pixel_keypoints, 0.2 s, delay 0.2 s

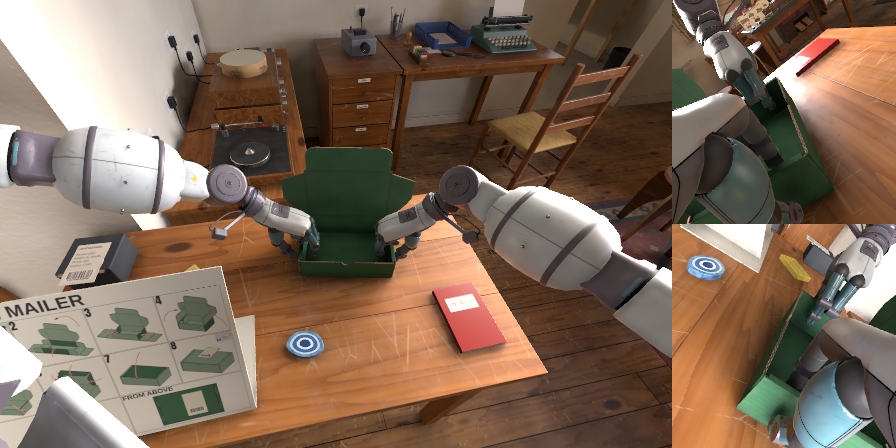R 136 81 763, -7 65 76, -100 -5 -4, 0, tips 23 42 152, 25 68 152, 9 56 74. L -87 71 758, 16 65 74, -99 10 13, 16, tips 21 -32 153, 23 -83 155, 9 -54 92. Base. Head 29 48. Camera 1439, 0 -67 -75

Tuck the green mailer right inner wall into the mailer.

R564505518555550513548549512t500509498i500497500m500500505 L454498518457546514474543514t500500500i501500499m500497512 B500500500 E499499
